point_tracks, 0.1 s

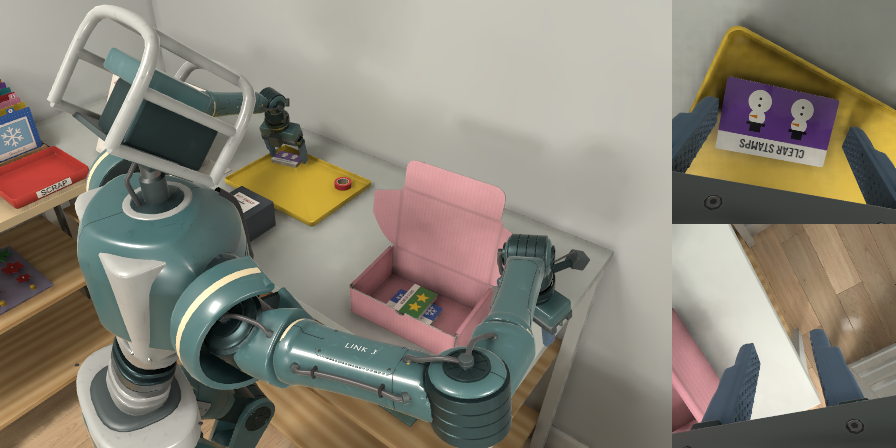R 343 180 986, 30 64 70, 56 48 -68, 40. L -141 -204 1711, 15 60 79, 90 24 -36, 97. Base. Camera 882, -2 -80 -60
0: (531.3, 288.7, 0.902)
1: (521.8, 317.8, 1.007)
2: (550.1, 339.0, 0.966)
10: (278.2, 124.6, 1.617)
11: (305.0, 158.2, 1.690)
12: (270.5, 150.4, 1.732)
base: (0.000, 0.000, 0.000)

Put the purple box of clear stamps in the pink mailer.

0: (531.3, 288.7, 0.902)
1: (521.8, 317.7, 1.007)
2: (550.1, 339.0, 0.966)
10: (278.5, 126.5, 1.620)
11: (305.3, 159.8, 1.694)
12: (270.8, 152.1, 1.736)
